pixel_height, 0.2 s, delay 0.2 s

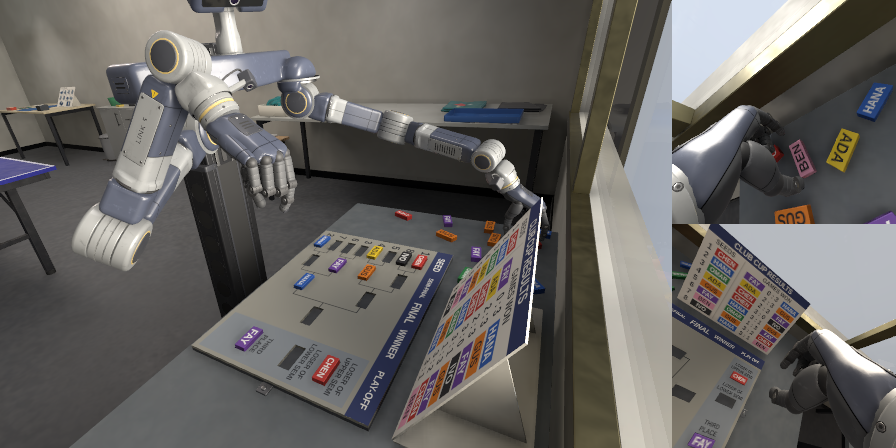R -116 211 521, 0 100 0, 87 0 -49, 17, tips 15 24 124, 15 69 125, 7 43 74, -10 40 66, -22 39 60. L 472 496 868, 0 100 0, -92 0 39, 45, tips 15 -5 125, 15 -88 126, 6 -43 74, -10 -40 66, -21 -39 59. Base. Camera 546, -3 44 90, 100 7 0

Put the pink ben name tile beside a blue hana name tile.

R270201335500500500499t500501500i501499500m500500500r500500500l500500500 L523239032500500500501t500500500i500500500m500500500r500500500l500500500 B500500500
